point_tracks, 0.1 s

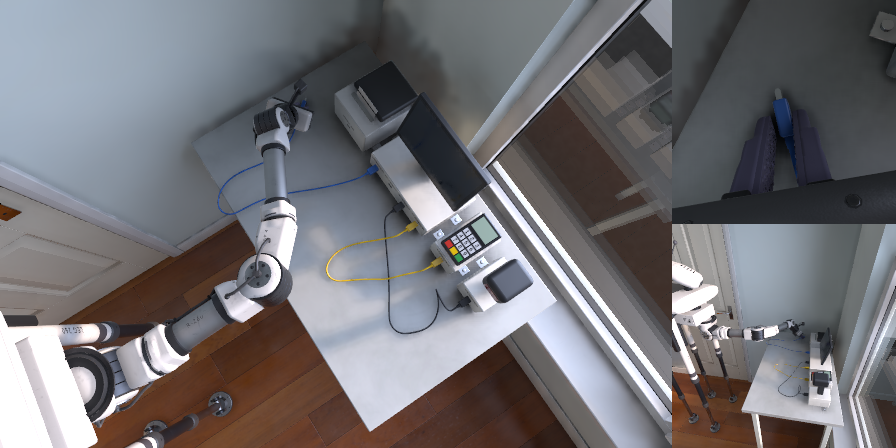R -94 -309 1259, 23 -38 90, 93 36 -9, 15. Base. Camera 1182, 0 -21 -98
0: (285.4, 115.1, 1.151)
1: (293.9, 105.2, 1.260)
2: (306.1, 109.7, 1.257)
base: (0.000, 0.000, 0.000)

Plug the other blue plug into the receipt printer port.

0: (285.7, 115.3, 1.153)
1: (296.6, 106.5, 1.261)
2: (303.6, 109.0, 1.260)
